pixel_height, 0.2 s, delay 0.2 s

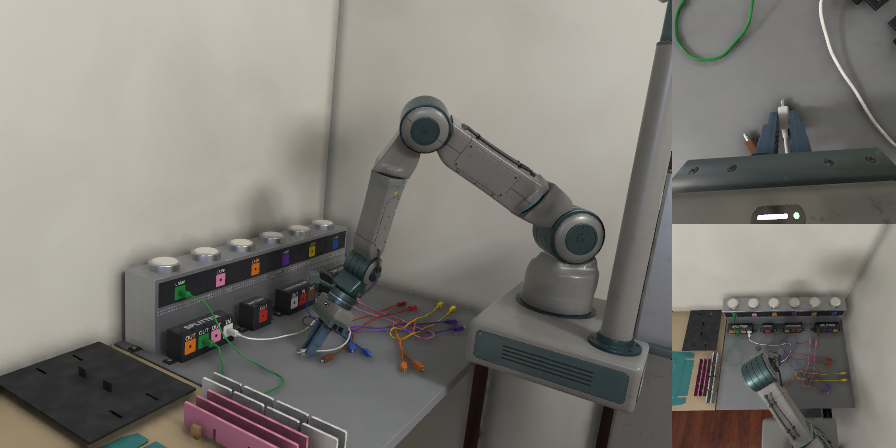R -16 557 1176, -48 86 -19, -37 0 93, 12. Camera 573, 2 22 98, 100 -8 0

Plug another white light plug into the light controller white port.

R309341030500503500488
